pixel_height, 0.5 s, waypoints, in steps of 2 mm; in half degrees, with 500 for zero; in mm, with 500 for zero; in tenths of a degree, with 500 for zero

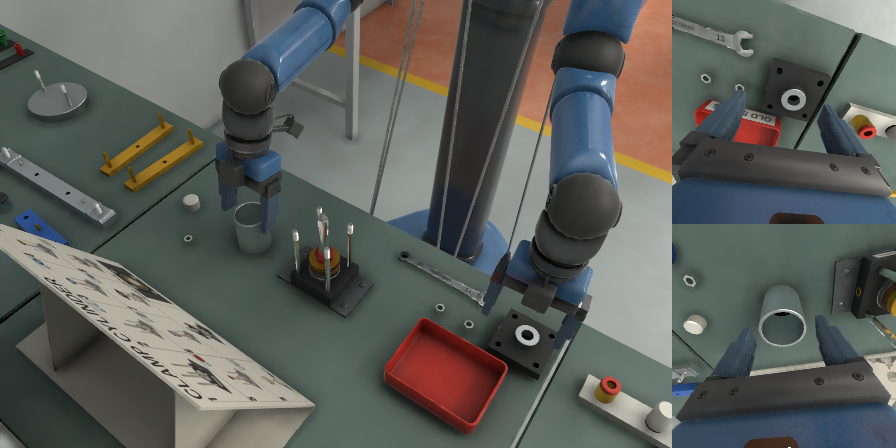R -150 673 638, -10 98 -14, 80 0 -60, 76. L 258 684 436, -7 100 -3, 86 4 -51, 93. Base. Camera 1599, -1 74 67, 100 1 0

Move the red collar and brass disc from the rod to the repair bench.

R260193484474553479468 L473281477514422539429 B500500500
